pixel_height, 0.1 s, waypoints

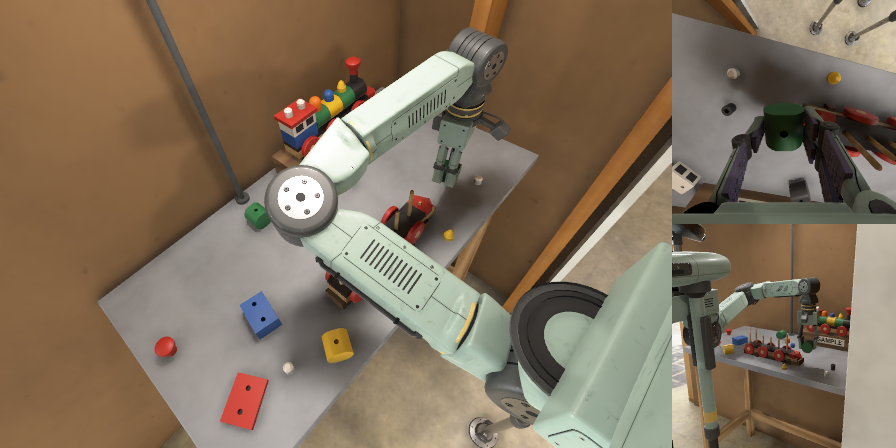R 193 558 538, 0 100 1, -50 1 -87, 46. Base. Camera 667, -7 81 59, 100 9 0

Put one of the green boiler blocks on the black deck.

R443164138500485500491 B500499500
